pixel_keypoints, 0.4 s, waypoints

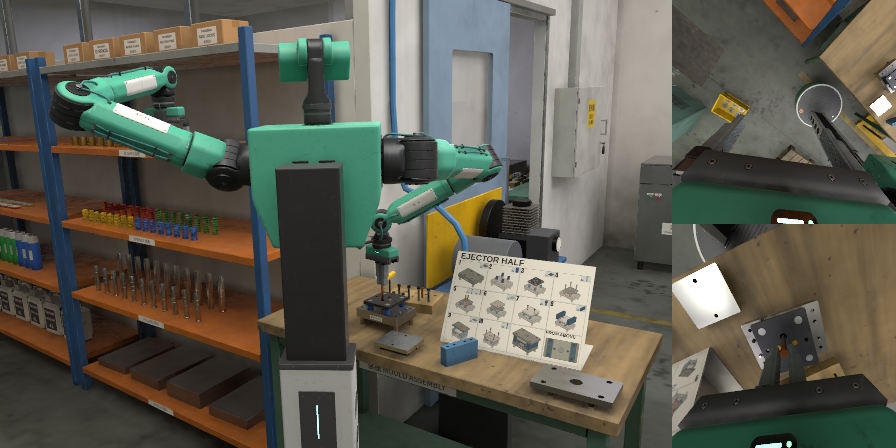R 156 193 1940, 3 98 21, -67 -14 73, 12. L -520 -238 1777, 4 98 21, 99 -2 -11, 110. Base. Camera 773, -4 -98 -22

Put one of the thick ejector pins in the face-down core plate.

R544537501547589503543587499 B500500500
